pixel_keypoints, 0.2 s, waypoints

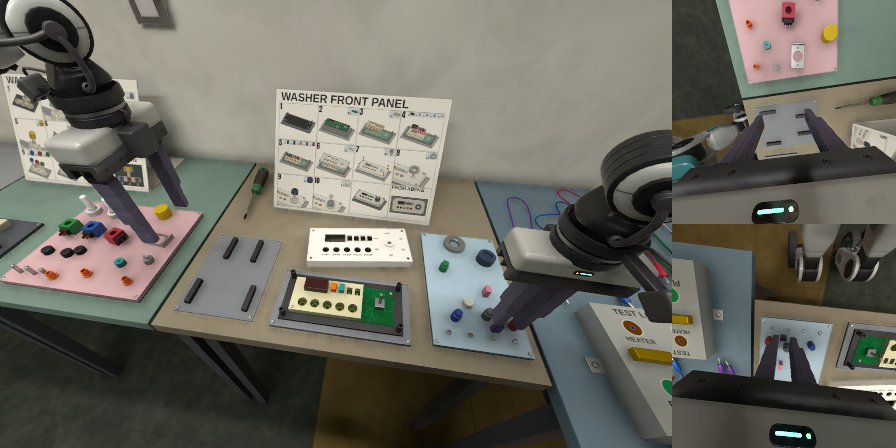R 267 143 402, 0 71 71, -98 -13 13, 20. L -289 -13 442, 0 71 70, 14 -70 70, 77. Base. Camera 450, 0 -71 -70

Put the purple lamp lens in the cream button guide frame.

R714576520683644517656639514 L289391500345460500310518500 B500500500
